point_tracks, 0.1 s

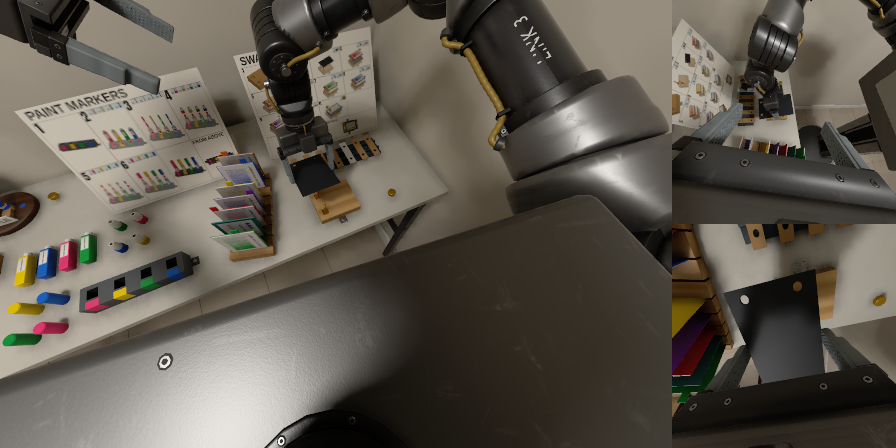R -63 -137 579, 12 65 75, 91 -38 18, 99. L -239 -226 298, 76 16 63, 16 89 -42, 110. Base. Head -18 65. Camera 1428, 0 -43 -90
0: (299.5, 124.6, 0.489)
1: (288.8, 177.9, 0.568)
2: (331.6, 162.5, 0.590)
10: (1.5, -24.4, 0.222)
11: (145.1, 83.4, 0.270)
12: (162.8, 27.1, 0.325)
base: (0.000, 0.000, 0.000)
head: (-0.310, 1.129)

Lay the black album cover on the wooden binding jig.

0: (305.6, 131.7, 0.498)
1: (300.6, 184.4, 0.578)
2: (333.3, 161.2, 0.611)
10: (2.4, -24.1, 0.223)
11: (145.8, 83.4, 0.271)
12: (163.1, 27.1, 0.326)
